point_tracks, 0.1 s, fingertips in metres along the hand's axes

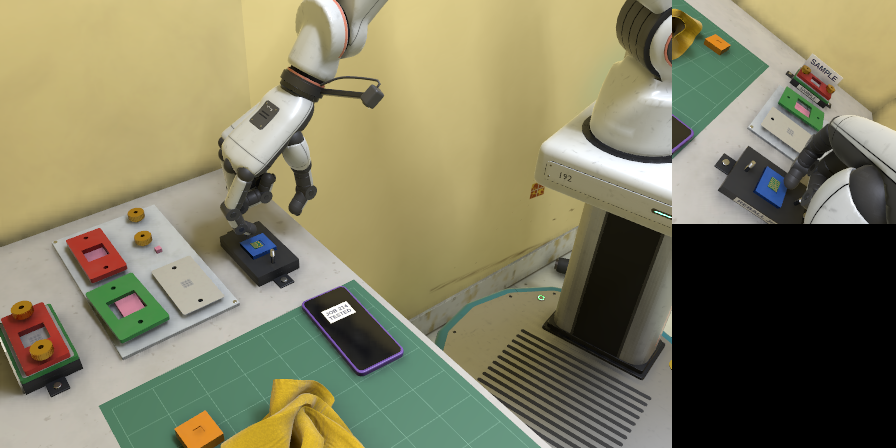R -95 -7 1005, 3 78 62, -81 38 -44, 37, tips 21 26 166, 21 107 168, 9 62 105, -14 57 94, -30 55 85. Camera 1449, 0 -80 -60
0: (264.3, 150.5, 0.930)
1: (288.1, 211.1, 1.017)
2: (255.8, 225.5, 0.992)
3 thumb: (0.021, 0.026, 0.166)
4 index: (0.021, 0.107, 0.168)
5 middle: (0.009, 0.062, 0.105)
6 ring: (-0.014, 0.057, 0.094)
7 little: (-0.030, 0.055, 0.085)

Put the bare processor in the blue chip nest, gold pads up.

0: (267.2, 146.9, 0.932)
1: (291.9, 207.0, 1.020)
2: (257.7, 222.4, 0.993)
3 thumb: (0.021, 0.024, 0.170)
4 index: (0.022, 0.110, 0.173)
5 middle: (0.008, 0.062, 0.105)
7 little: (-0.030, 0.056, 0.084)
